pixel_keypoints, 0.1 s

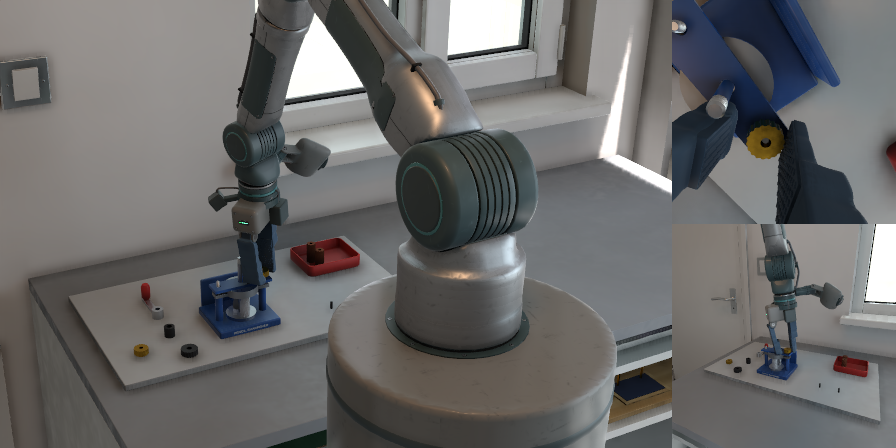R -121 72 1887, 3 84 55, 37 -52 77, 32. Base. Camera 977, 1 -90 -43

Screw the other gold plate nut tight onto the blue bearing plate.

R423465498422566498435542498 B500500500
